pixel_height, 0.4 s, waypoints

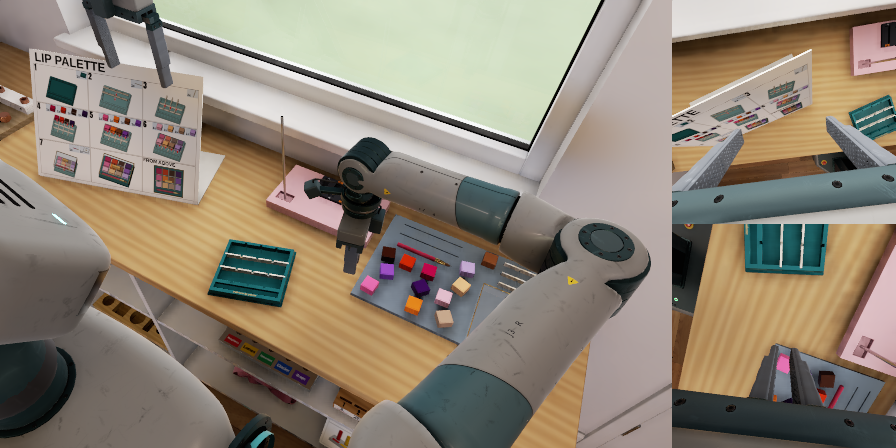R 74 721 524, 0 100 0, 26 0 97, 18. L -369 496 820, 0 100 0, 89 0 -45, 128. Base. Camera 813, 4 76 65, 100 -6 0

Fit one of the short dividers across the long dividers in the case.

R434283092500509500500 L138069317500500500500 B500500500
